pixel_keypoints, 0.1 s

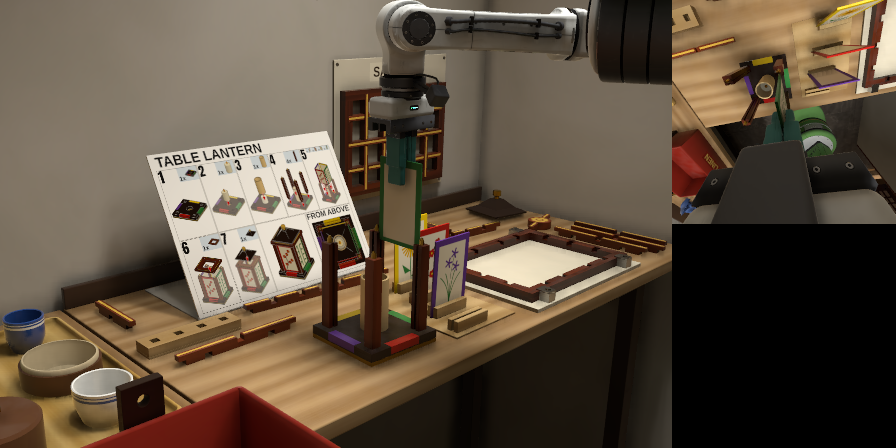R 100 -75 1154, 0 96 28, 76 -18 62, 6. Base. Camera 511, 0 -96 -28

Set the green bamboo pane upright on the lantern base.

R564342508558458509567454506
